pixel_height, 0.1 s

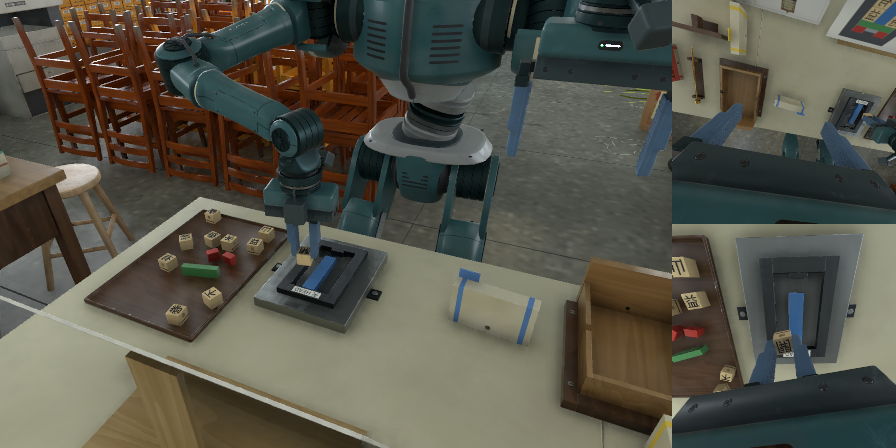R -61 452 623, 0 100 1, 98 0 -22, 23. L 240 191 424, 0 100 0, -91 0 42, 110. Base. Camera 538, -1 54 84, 100 2 0

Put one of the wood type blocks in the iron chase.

R319259082499518500490 L575151347
